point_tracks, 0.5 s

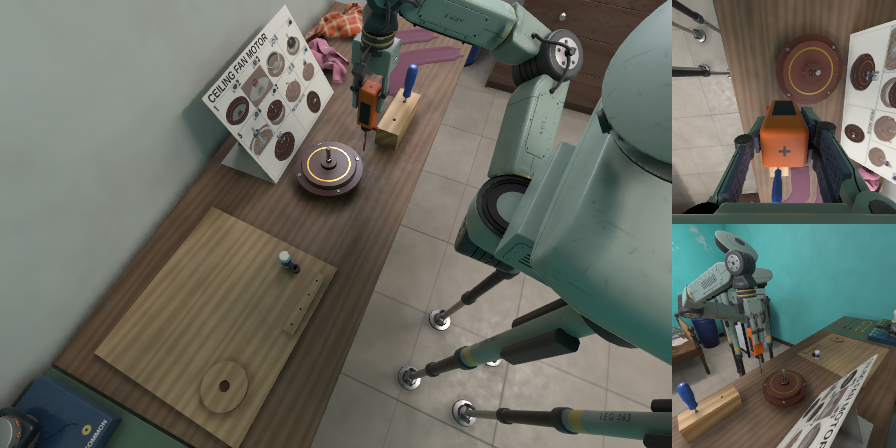R 77 -286 776, -2 47 88, -87 -44 22, 42. Base. Camera 1602, -1 -47 -88
0: (374.7, 51.5, 0.669)
1: (380.5, 104.0, 0.769)
2: (356.6, 94.4, 0.782)
base: (0.000, 0.000, 0.000)

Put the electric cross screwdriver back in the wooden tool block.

0: (407.1, 16.9, 0.715)
1: (407.0, 70.1, 0.815)
2: (387.6, 63.1, 0.826)
